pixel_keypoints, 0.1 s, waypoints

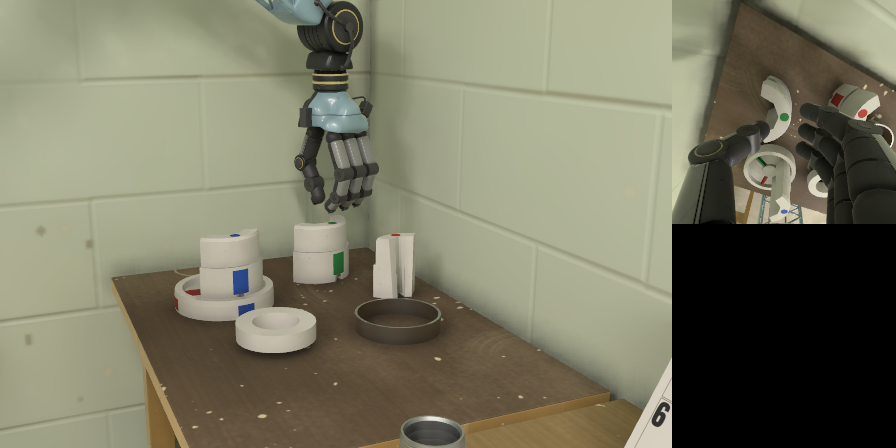R -8 -51 1339, 1 97 25, 71 17 -68, 38, tips 0 -32 176, 30 29 178, 0 30 178, -30 29 178. Camera 1206, 0 -97 -24

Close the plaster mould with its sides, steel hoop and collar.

R495365504484465503506472506t500500500i500500500m500501500r500500500
